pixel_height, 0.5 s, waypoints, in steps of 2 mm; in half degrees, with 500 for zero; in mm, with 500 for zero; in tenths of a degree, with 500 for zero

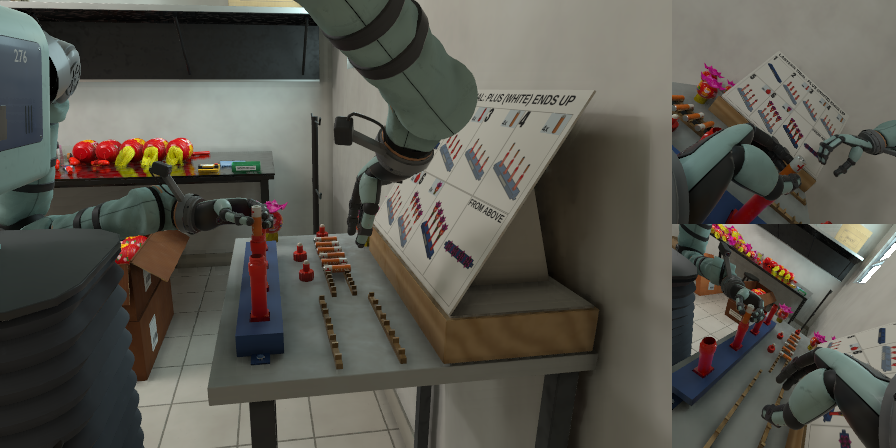R 29 175 570, -23 97 -3, -11 0 99, 30, tips 13 18 105, 18 60 105, 4 61 105. L -119 187 675, 61 2 -79, -79 -4 -61, 11, tips 12 -27 104, 18 -50 105, 3 -51 105. Base. Camera 1107, 0 28 96, 100 0 0

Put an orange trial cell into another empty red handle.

R358231466500500500499t500499500i500499500m500500500 L255222457500500500489t501497500i500502500m500501500 B500500500
